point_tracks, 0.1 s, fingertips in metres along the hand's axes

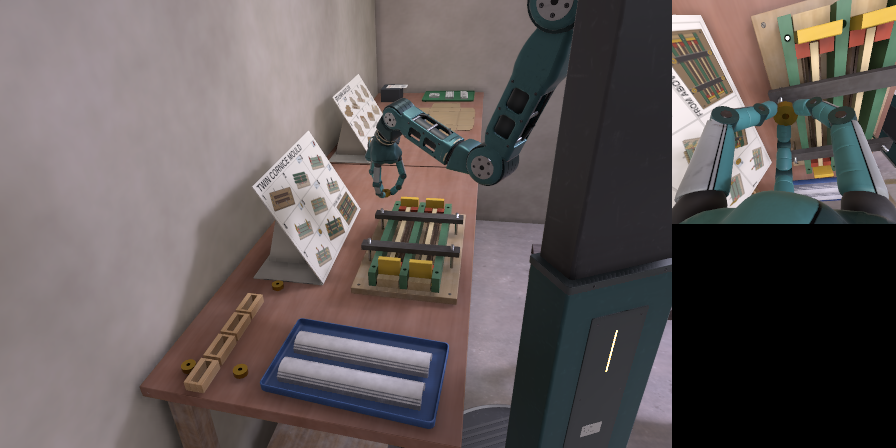R 137 -94 1342, 8 88 47, 53 37 -77, 21, tips 0 -18 151, 18 10 152, -16 9 151. Base. Camera 701, -8 -88 -47
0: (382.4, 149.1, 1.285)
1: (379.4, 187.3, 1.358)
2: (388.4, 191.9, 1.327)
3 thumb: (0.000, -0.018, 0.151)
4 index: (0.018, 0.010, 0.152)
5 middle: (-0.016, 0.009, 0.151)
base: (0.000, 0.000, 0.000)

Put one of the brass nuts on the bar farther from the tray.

0: (379.1, 151.0, 1.283)
1: (377.4, 190.2, 1.350)
2: (383.5, 193.1, 1.330)
3 thumb: (0.000, 0.008, 0.136)
4 index: (-0.017, -0.010, 0.124)
5 middle: (0.017, -0.008, 0.128)
